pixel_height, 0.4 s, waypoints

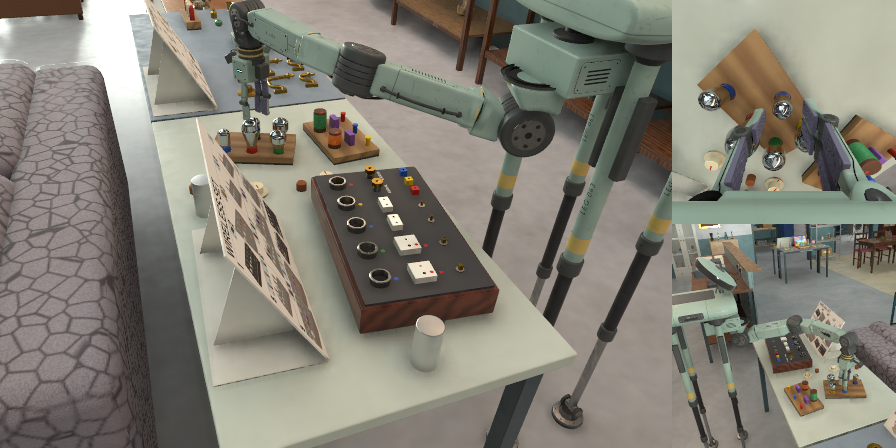R -197 623 1331, 0 100 0, 60 0 80, 46. Base. Camera 727, 2 60 80, 100 -3 0

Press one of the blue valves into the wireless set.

R254128050501500501471 B500500500
